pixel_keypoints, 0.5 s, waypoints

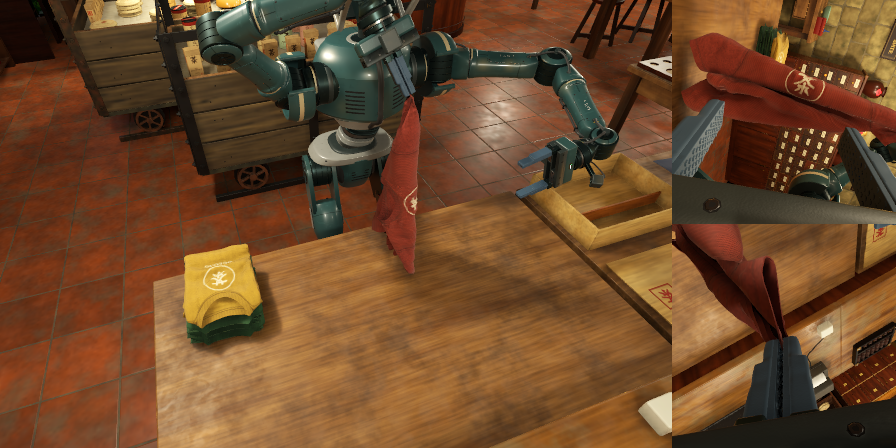R 140 -266 830, 47 82 32, 88 -48 -6, 2. L 446 -108 1004, -91 41 -4, -26 -65 -71, 88. Base. Camera 1691, -2 -73 -68

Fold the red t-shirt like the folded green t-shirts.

R535237513558324521565319520 L727406503681415515684461504 B500500500
